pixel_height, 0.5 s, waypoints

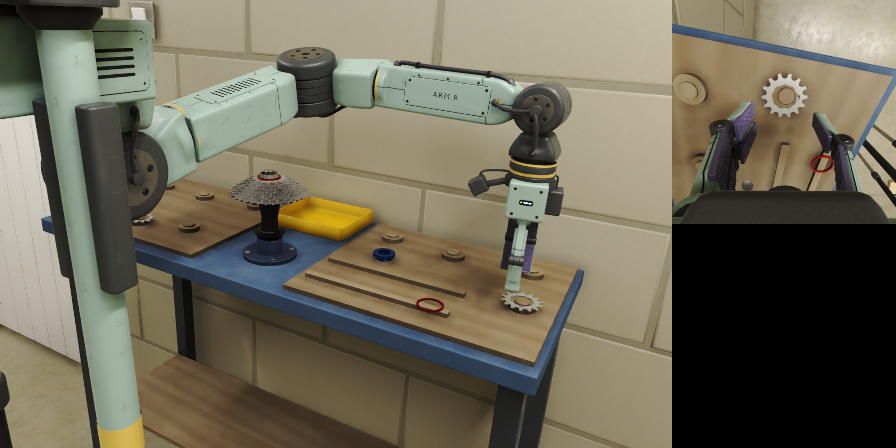R 283 357 782, -1 100 0, -35 -1 -94, 68. Base. Camera 424, 1 35 94, 100 -3 0

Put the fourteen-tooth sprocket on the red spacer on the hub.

R524281052500500499500
